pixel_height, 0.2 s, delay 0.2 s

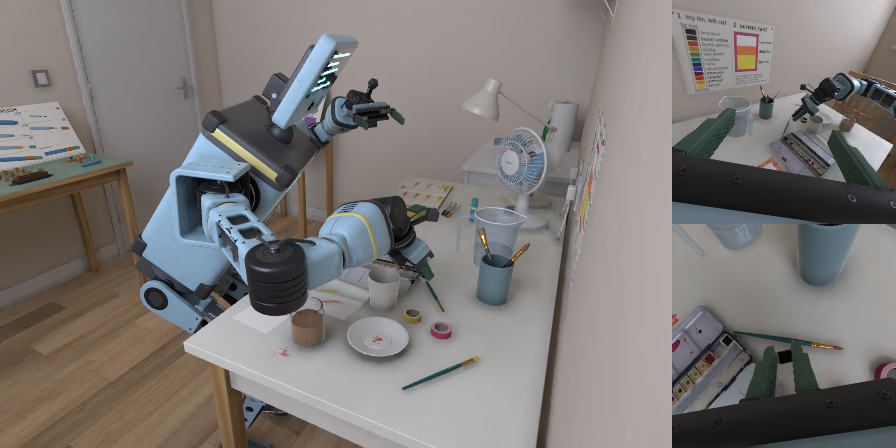R 206 505 891, 51 83 25, 45 0 -89, 18. L 143 231 1323, 33 19 -92, -94 6 -33, 110. Base. Camera 573, 0 39 92, 100 1 0

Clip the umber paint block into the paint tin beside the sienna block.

R407259064500560500498 L383122342 B500500500
